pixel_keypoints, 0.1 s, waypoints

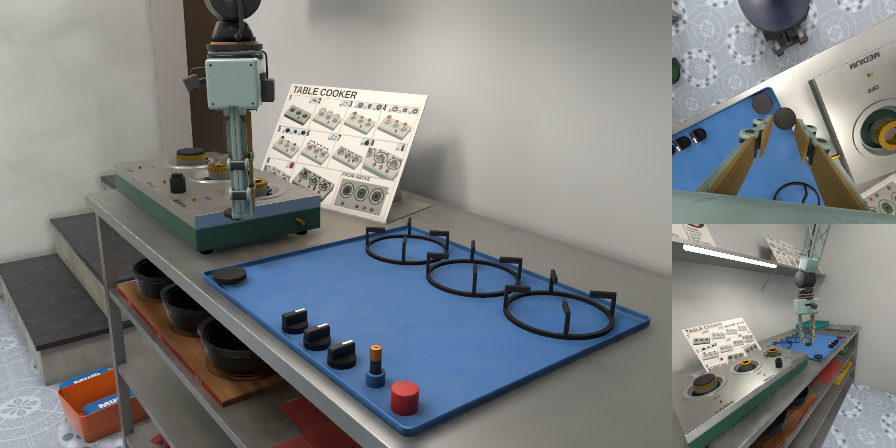R -160 -41 1110, 1 96 29, -1 -29 96, 42. Base. Camera 427, 0 -95 -30

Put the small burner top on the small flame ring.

R398348545400453550403442540 B499500500
